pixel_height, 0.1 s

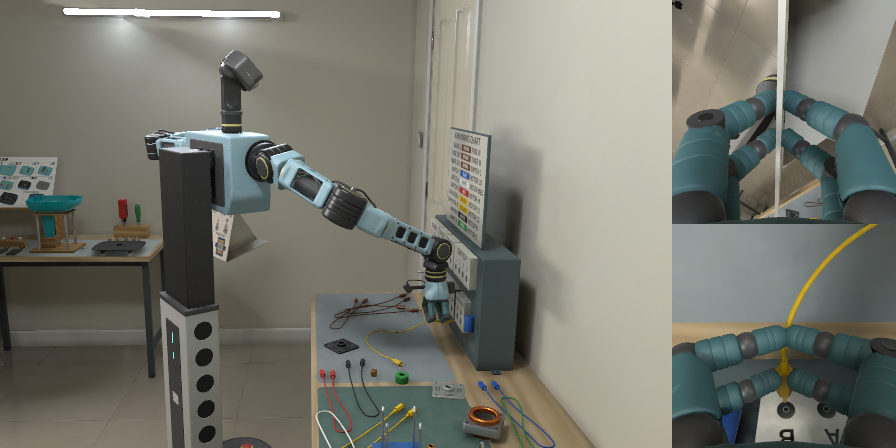R 285 622 1585, 5 100 1, -5 -1 100, 0, tips 19 -5 109, 19 7 110, -19 9 108, -19 -10 108. L -460 353 2371, -20 97 -15, 79 25 56, 0, tips 18 4 129, 19 -9 129, -19 -9 130, -19 3 129. Base. Camera 713, 0 21 98, 100 -1 0

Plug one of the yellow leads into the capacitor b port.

R436324090499500499500t500506495i500490492m500493495r500508494 L219185361500500500500t500483490i500535471m499538467r500468476 B500500500
